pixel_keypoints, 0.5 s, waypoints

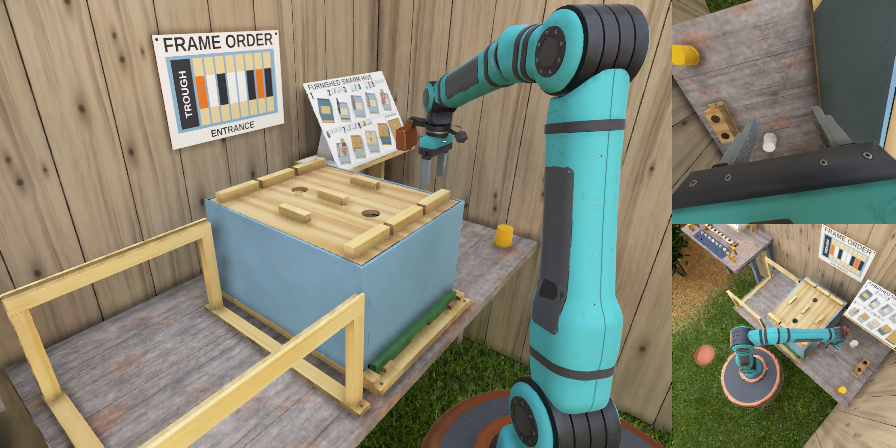R 283 -141 1249, 0 90 43, -66 32 -68, 74. Base. Camera 716, -1 -90 -44

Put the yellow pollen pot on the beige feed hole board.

R651410586652458581640471585 B500500500
